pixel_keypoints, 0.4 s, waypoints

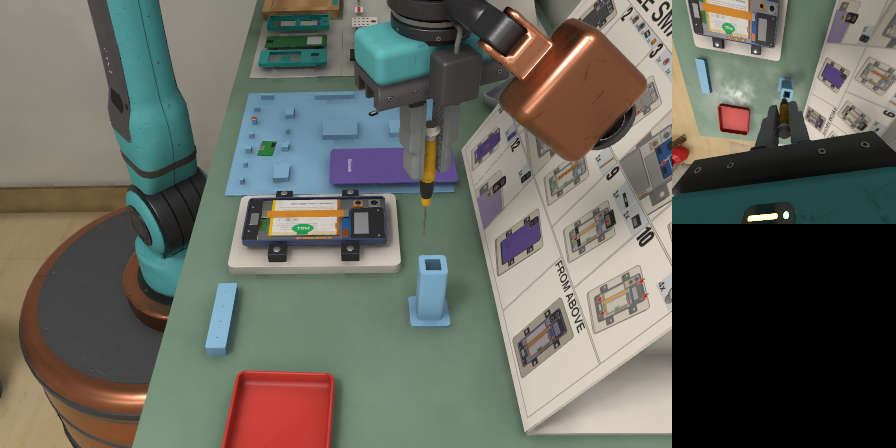R 78 -56 547, 5 75 66, 93 -28 24, 15. Camera 1364, -3 -75 -66

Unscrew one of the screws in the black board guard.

R566183577553368581571379549
